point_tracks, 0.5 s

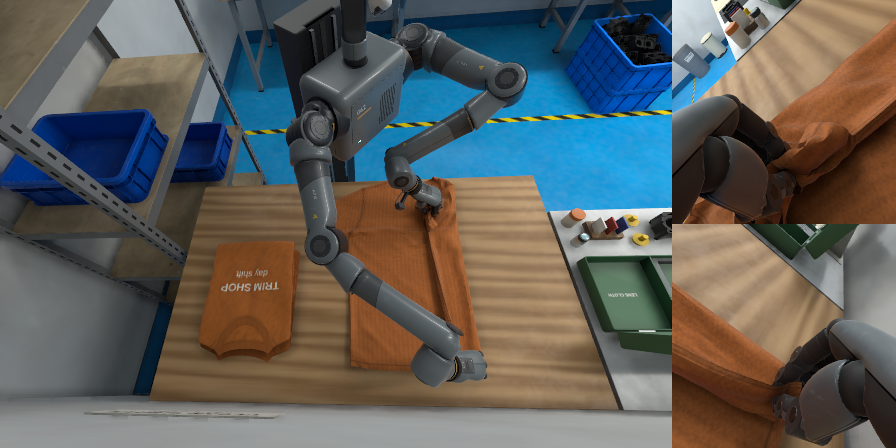R 343 374 823, 17 46 87, 99 -7 -16, 0, tips 17 48 119, 25 59 124, 6 56 124, -13 53 121. L 308 -40 1041, 11 47 88, -99 -2 13, 0, tips 16 -47 120, 25 -62 125, 6 -61 125, -13 -54 121. Base. Camera 957, -8 -48 -87
0: (471.2, 357.6, 0.719)
1: (457.7, 361.1, 0.825)
2: (465.5, 361.1, 0.821)
3: (0.017, 0.048, 0.119)
4: (0.025, 0.059, 0.124)
5: (0.006, 0.056, 0.124)
6: (-0.013, 0.053, 0.121)
10: (430.6, 191.7, 0.936)
11: (421.8, 211.3, 1.043)
12: (427.8, 211.4, 1.040)
13: (0.016, -0.047, 0.120)
14: (0.025, -0.062, 0.125)
15: (0.006, -0.061, 0.125)
16: (-0.013, -0.054, 0.121)
base: (0.000, 0.000, 0.000)

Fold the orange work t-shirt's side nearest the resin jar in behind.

0: (469.1, 357.9, 0.721)
1: (454.5, 361.1, 0.827)
2: (462.1, 361.2, 0.824)
3: (0.023, 0.075, 0.103)
4: (0.023, 0.035, 0.113)
5: (0.006, 0.046, 0.118)
10: (430.0, 192.5, 0.942)
11: (420.6, 212.1, 1.048)
12: (426.6, 212.3, 1.045)
13: (0.022, -0.074, 0.103)
14: (0.023, -0.036, 0.114)
15: (0.006, -0.048, 0.119)
